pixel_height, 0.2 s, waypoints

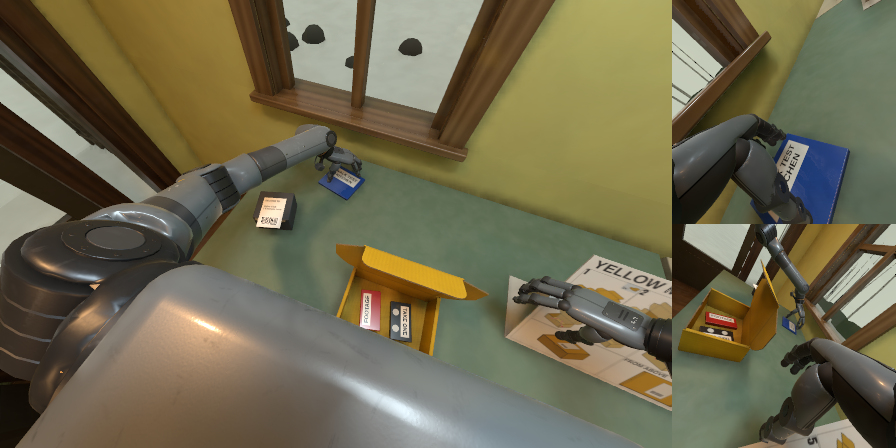R 436 506 68, -9 99 11, -62 -14 77, 82, tips 17 -2 124, 28 96 124, 6 96 124, -17 96 121. L 31 650 586, 4 100 1, -96 4 -29, 96, tips 17 13 122, 29 -103 124, 6 -107 125, -18 -107 121. Base. Head 21 60. Camera 694, 0 87 50, 100 0 0

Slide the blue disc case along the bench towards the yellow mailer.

R542314189500500500501t500500500i500500500m500500500r500500500 L343176033500501500499t500500500i500496499m500500500r500500500 B501500500
